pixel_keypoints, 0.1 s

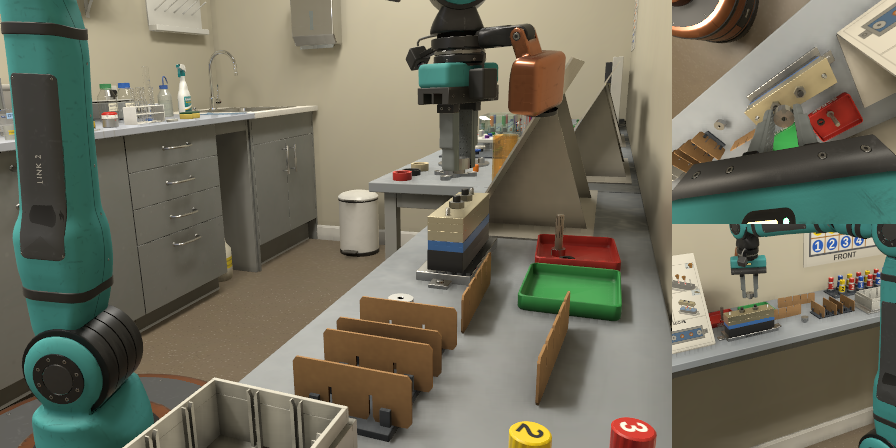R 159 -83 748, 4 97 23, 72 -19 67, 26. Camera 244, -4 -97 -24

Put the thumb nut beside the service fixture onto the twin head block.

R635266573627400572638395571
